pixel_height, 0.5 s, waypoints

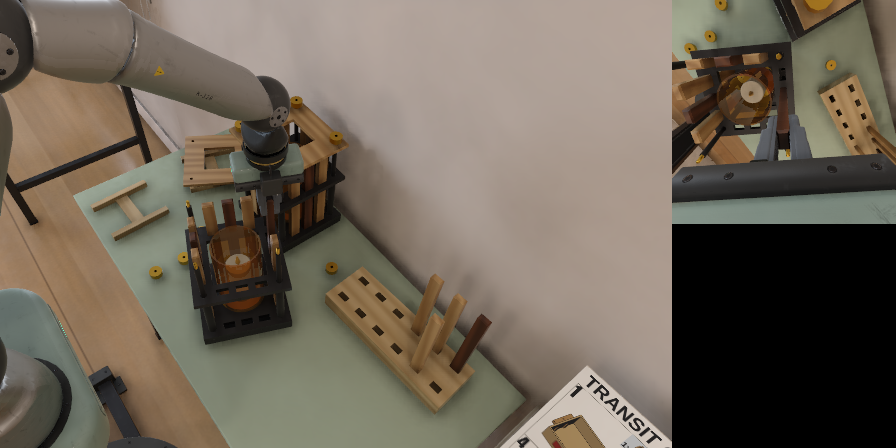R -73 688 583, 0 100 0, 96 0 26, 11. Base. Camera 985, 5 78 62, 100 -6 0

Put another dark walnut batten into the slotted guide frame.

R270229227500500500489 B500500500
